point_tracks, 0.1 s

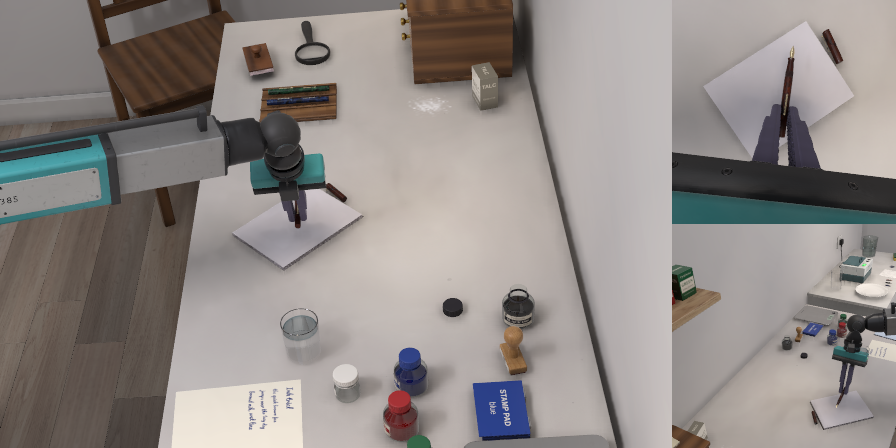R -73 -21 2103, 8 48 87, 99 -9 -4, 10. Camera 2124, -9 -77 -64
0: (288.6, 179.2, 1.998)
1: (288.3, 212.8, 2.104)
2: (304.2, 211.3, 2.102)

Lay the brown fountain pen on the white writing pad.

0: (285.9, 183.9, 2.011)
1: (288.2, 216.2, 2.116)
2: (298.8, 215.3, 2.115)
